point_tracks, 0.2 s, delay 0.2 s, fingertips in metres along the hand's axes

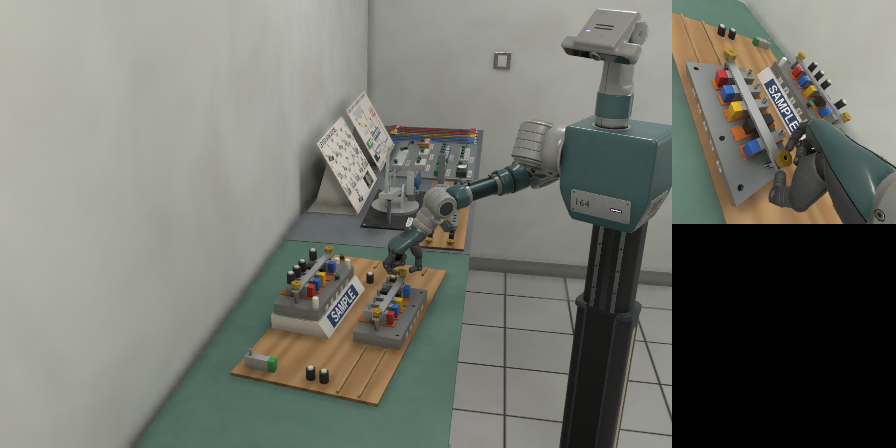R 184 140 1969, 1 93 37, -97 10 -22, 18, tips 17 24 106, 17 71 108, 6 43 69, -10 42 60, -22 40 54. Base. Camera 959, -1 -93 -38
0: (403.2, 233.4, 1.925)
1: (408.5, 272.9, 1.974)
2: (395.4, 274.4, 1.965)
3 thumb: (0.017, 0.024, 0.106)
4 index: (0.017, 0.071, 0.108)
5 middle: (0.006, 0.043, 0.069)
6 ring: (-0.010, 0.042, 0.060)
7 little: (-0.022, 0.040, 0.054)
base: (0.000, 0.000, 0.000)

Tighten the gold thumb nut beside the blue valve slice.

0: (402.0, 233.4, 1.926)
1: (404.6, 271.4, 1.983)
2: (396.6, 275.9, 1.957)
3 thumb: (0.018, 0.024, 0.106)
4 index: (0.016, 0.070, 0.108)
5 middle: (0.006, 0.043, 0.074)
6 ring: (-0.010, 0.040, 0.065)
7 little: (-0.021, 0.040, 0.059)
